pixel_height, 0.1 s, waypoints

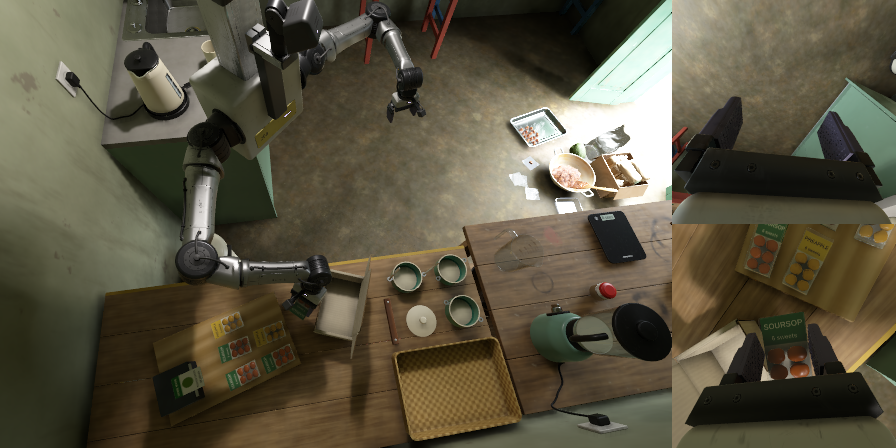R -69 1060 145, -30 84 -45, -84 -1 55, 55. L 310 1025 913, 4 100 -4, -94 3 -35, 94. Base. Camera 1192, 4 93 38, 100 -4 0

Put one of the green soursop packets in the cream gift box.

R322303135497473501498 L400113167 B500500500
